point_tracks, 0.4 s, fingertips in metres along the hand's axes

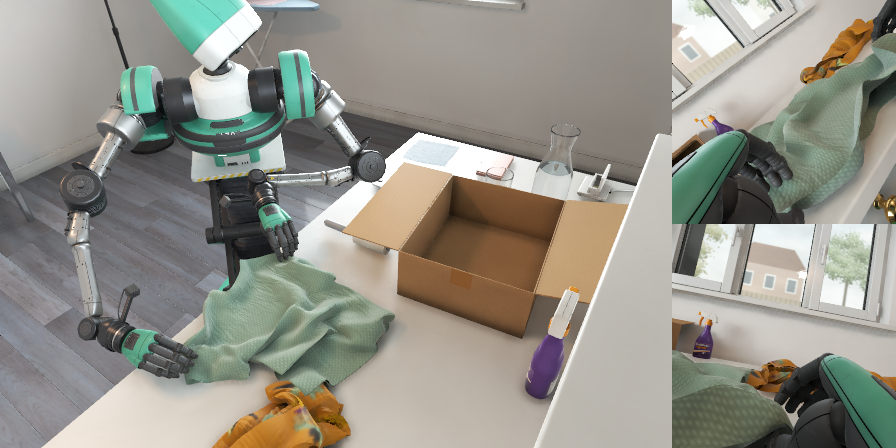R -314 283 1008, 85 46 26, 39 -22 -89, 26, tips 15 26 125, 21 67 126, 4 67 126, -12 67 122, -28 69 109. L -151 82 1263, 25 95 19, -35 -9 93, 30, tips 15 -24 124, 21 -69 125, 4 -69 125, -13 -69 122, -27 -71 109. Camera 852, -5 -79 -60
0: (133.7, 333.6, 0.977)
1: (186.6, 355.5, 1.029)
2: (189.1, 356.1, 0.988)
3 thumb: (0.015, 0.026, 0.125)
4 index: (0.021, 0.067, 0.126)
5 middle: (0.004, 0.067, 0.126)
6 ring: (-0.012, 0.067, 0.122)
7 little: (-0.028, 0.069, 0.109)
10: (265.7, 211.0, 1.240)
11: (276.2, 252.4, 1.286)
12: (280.5, 255.3, 1.240)
13 thumb: (0.015, -0.024, 0.124)
14 index: (0.021, -0.069, 0.125)
15 middle: (0.004, -0.069, 0.125)
16 ring: (-0.013, -0.069, 0.122)
17 little: (-0.027, -0.071, 0.109)

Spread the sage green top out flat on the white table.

0: (136.7, 338.0, 0.967)
1: (188.8, 364.0, 1.010)
2: (189.7, 366.0, 0.968)
3 thumb: (0.015, 0.027, 0.125)
7 little: (-0.027, 0.069, 0.109)
10: (264.7, 211.3, 1.227)
11: (273.0, 250.2, 1.291)
12: (277.5, 256.6, 1.240)
13 thumb: (0.015, -0.021, 0.124)
14 index: (0.021, -0.072, 0.125)
15 middle: (0.004, -0.073, 0.125)
16 ring: (-0.013, -0.072, 0.122)
17 little: (-0.027, -0.075, 0.109)
